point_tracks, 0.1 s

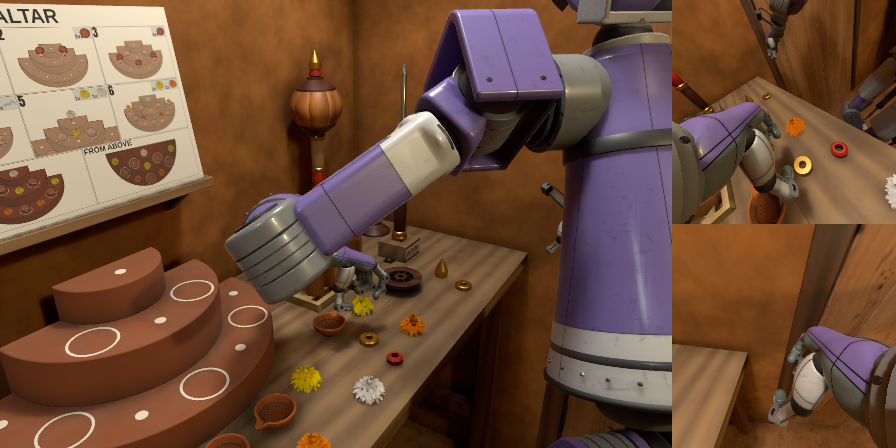R 518 59 1158, -25 74 63, 77 -25 59, 30, tips 16 16 107, 16 78 108, 6 43 74, -10 40 66. L 52 156 930, 16 96 22, -80 26 -54, 30, tips 16 -16 107, 16 -78 107, 6 -44 74, -10 -40 66. Base. Camera 562, -2 -93 -37
0: (584.9, 209.5, 1.083)
1: (550.6, 251.2, 1.143)
2: (561.4, 245.3, 1.173)
3: (0.016, 0.016, 0.107)
4: (0.016, 0.078, 0.108)
5: (0.006, 0.043, 0.074)
6: (-0.010, 0.040, 0.066)
10: (353.0, 245.0, 0.904)
11: (352.4, 310.5, 0.916)
12: (372.9, 301.2, 0.943)
13: (0.016, -0.016, 0.107)
14: (0.016, -0.078, 0.107)
15: (0.006, -0.044, 0.074)
16: (-0.010, -0.040, 0.066)
base: (0.000, 0.000, 0.000)

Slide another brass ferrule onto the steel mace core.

0: (584.8, 209.5, 1.083)
1: (550.5, 251.2, 1.143)
2: (561.3, 245.2, 1.173)
10: (353.7, 257.7, 0.909)
11: (352.8, 322.6, 0.922)
12: (373.3, 313.3, 0.948)
13: (0.015, -0.015, 0.107)
16: (-0.010, -0.041, 0.065)
